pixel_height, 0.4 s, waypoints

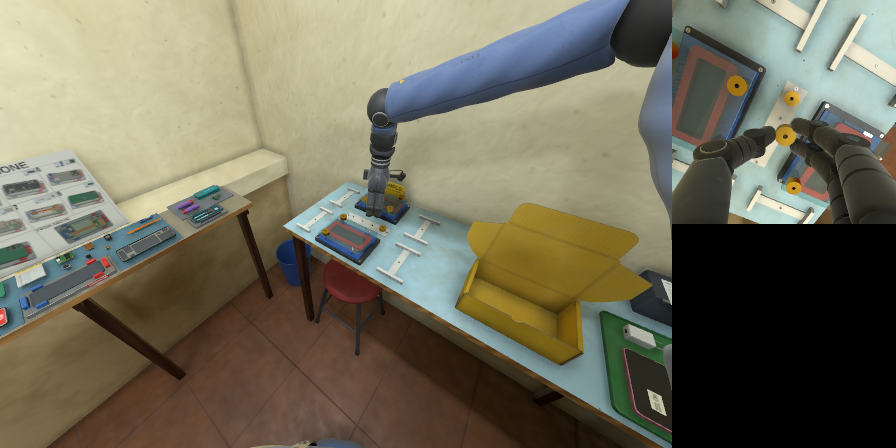R 139 491 665, 0 100 0, -23 0 -97, 18, tips 0 -22 177, 15 18 178, -15 19 179. Base. Camera 581, 0 64 76, 100 0 0

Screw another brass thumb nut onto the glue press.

R369212103499402500485t500509497i500494498m500492497 B500500500
